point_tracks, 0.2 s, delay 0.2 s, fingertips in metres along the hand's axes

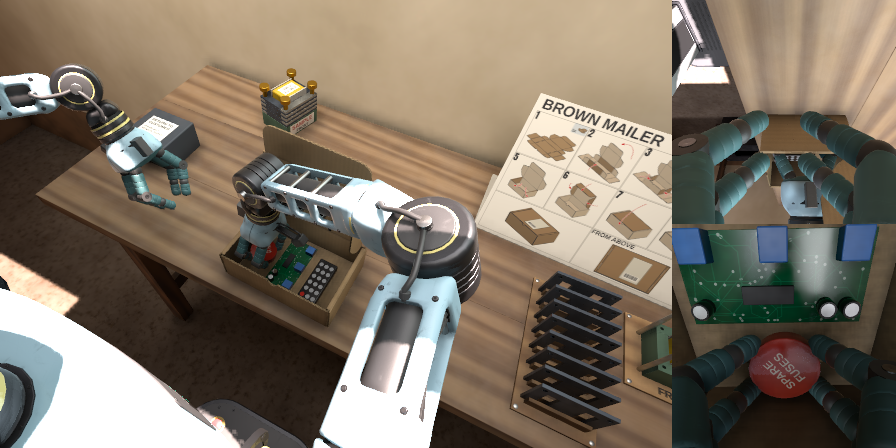R -147 52 759, -14 54 83, -48 69 -54, 33, tips 19 -24 131, 19 25 131, -19 27 131, -19 -26 131. L -309 -53 695, 39 72 57, 47 -69 54, 22, tips 18 19 131, 19 -19 131, -19 -19 131, -19 19 131. Base. Camera 1512, 5 -59 -81
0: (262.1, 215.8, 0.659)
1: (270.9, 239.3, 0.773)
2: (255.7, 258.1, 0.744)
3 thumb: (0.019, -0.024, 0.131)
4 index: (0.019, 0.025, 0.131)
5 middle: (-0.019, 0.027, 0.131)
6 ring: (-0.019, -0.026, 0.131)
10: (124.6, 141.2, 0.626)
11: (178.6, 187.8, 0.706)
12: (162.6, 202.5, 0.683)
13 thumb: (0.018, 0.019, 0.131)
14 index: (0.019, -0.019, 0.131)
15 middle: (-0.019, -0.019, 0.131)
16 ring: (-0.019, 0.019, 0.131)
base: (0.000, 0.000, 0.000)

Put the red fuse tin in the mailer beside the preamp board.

0: (262.4, 216.5, 0.661)
1: (272.0, 238.6, 0.776)
2: (254.8, 260.0, 0.744)
3 thumb: (0.019, -0.029, 0.131)
4 index: (0.019, 0.030, 0.131)
5 middle: (-0.019, 0.032, 0.131)
6 ring: (-0.019, -0.031, 0.131)
10: (124.8, 141.1, 0.626)
11: (178.7, 187.8, 0.706)
12: (162.6, 202.5, 0.683)
16 ring: (-0.019, 0.019, 0.130)
